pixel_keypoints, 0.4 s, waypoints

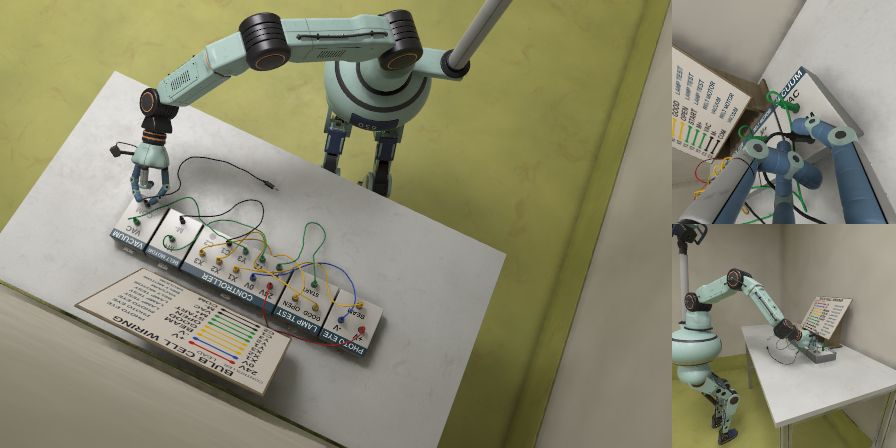R -505 -66 1471, -21 96 19, 1 -19 98, 28, tips 0 28 102, 17 9 147, -17 9 146. Base. Camera 1531, 11 -30 -95

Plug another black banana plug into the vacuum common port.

R316395499306462502312459496t500500500i496498500m504498500
